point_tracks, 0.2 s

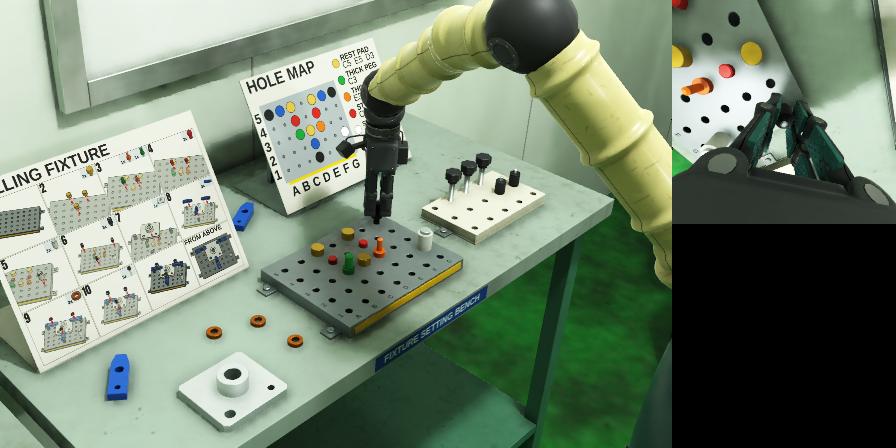R 80 -39 1674, -3 85 53, 0 -53 85, 18. Camera 913, 3 -85 -53
0: (380.5, 146.6, 1.611)
1: (377.1, 207.7, 1.658)
2: (376.2, 197.7, 1.690)

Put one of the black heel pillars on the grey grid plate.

0: (380.9, 148.8, 1.613)
1: (377.2, 207.2, 1.668)
2: (376.8, 201.9, 1.685)
